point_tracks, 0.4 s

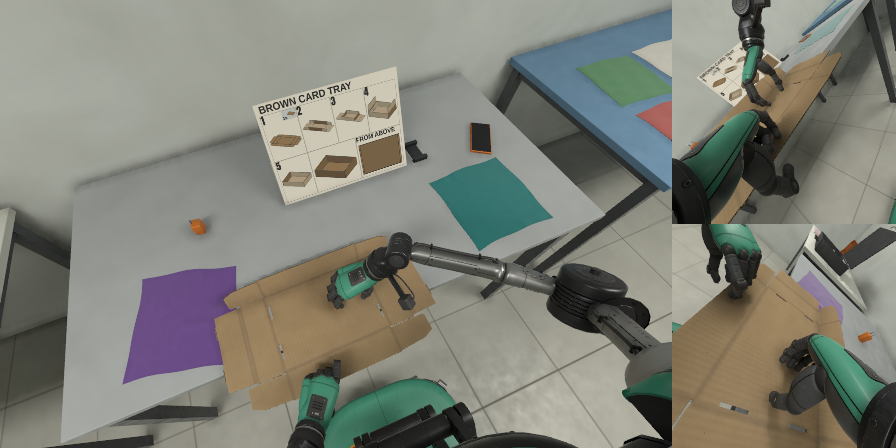R 41 193 797, 3 51 86, -96 25 -11, 47, tips 14 16 124, 21 78 125, 4 77 125, -12 78 122, -28 80 109. L -7 371 723, 12 22 97, -21 96 -19, 27, tips 16 -17 106, 16 -76 108, 6 -44 75, -10 -40 66, -21 -39 60. Base. Camera 1601, -4 -51 -86
0: (351.6, 282.2, 0.694)
1: (363.6, 295.0, 0.801)
2: (338.5, 302.2, 0.793)
3: (0.014, 0.016, 0.124)
4: (0.021, 0.078, 0.125)
5: (0.004, 0.077, 0.125)
6: (-0.012, 0.078, 0.122)
7: (-0.028, 0.080, 0.109)
10: (324.1, 400.4, 0.607)
11: (329.8, 393.9, 0.719)
12: (334.2, 372.3, 0.728)
13: (0.016, -0.017, 0.106)
14: (0.016, -0.076, 0.108)
15: (0.006, -0.044, 0.075)
16: (-0.010, -0.040, 0.066)
17: (-0.021, -0.039, 0.060)
base: (0.000, 0.000, 0.000)

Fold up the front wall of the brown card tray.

0: (352.3, 284.1, 0.705)
1: (361.9, 297.3, 0.811)
2: (342.6, 303.1, 0.805)
3: (0.013, 0.020, 0.124)
4: (0.022, 0.076, 0.125)
5: (0.004, 0.078, 0.126)
10: (320.5, 399.4, 0.613)
11: (327.9, 387.1, 0.729)
12: (332.0, 366.4, 0.733)
14: (0.016, -0.076, 0.107)
